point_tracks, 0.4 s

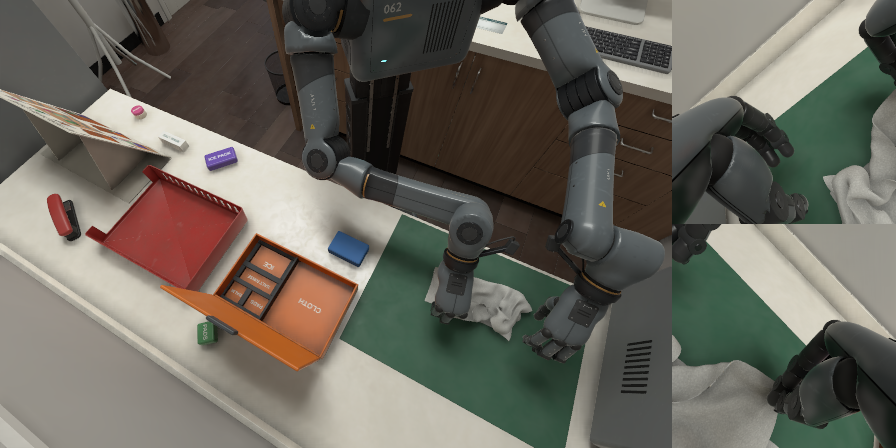R 253 186 717, 6 45 89, -25 87 -43, 0, tips 14 45 123, 23 45 123, 6 55 125, -13 48 120. L 407 211 648, 5 46 89, 48 -79 38, 39, tips 17 -19 123, 26 -74 125, 6 -75 125, -15 -75 121. Base. Camera 800, -5 -45 -89
0: (463.4, 292.0, 0.610)
1: (448.2, 301.7, 0.721)
2: (447.3, 310.4, 0.713)
3: (0.014, 0.045, 0.123)
4: (0.023, 0.045, 0.123)
5: (0.006, 0.055, 0.125)
6: (-0.013, 0.048, 0.120)
10: (572.0, 315.6, 0.542)
11: (539.2, 314.3, 0.660)
12: (532.1, 340.7, 0.637)
13: (0.017, -0.019, 0.123)
14: (0.026, -0.074, 0.125)
15: (0.006, -0.075, 0.125)
16: (-0.015, -0.075, 0.121)
base: (0.000, 0.000, 0.000)

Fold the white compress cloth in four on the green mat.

0: (443.9, 279.6, 0.603)
1: (431.5, 293.1, 0.712)
2: (429.9, 301.8, 0.703)
3: (0.022, 0.079, 0.103)
4: (0.022, 0.029, 0.114)
5: (0.006, 0.041, 0.119)
6: (-0.012, 0.048, 0.120)
10: (571.9, 315.5, 0.542)
11: (539.1, 314.2, 0.660)
12: (532.0, 340.7, 0.637)
13: (0.017, -0.020, 0.123)
15: (0.006, -0.074, 0.125)
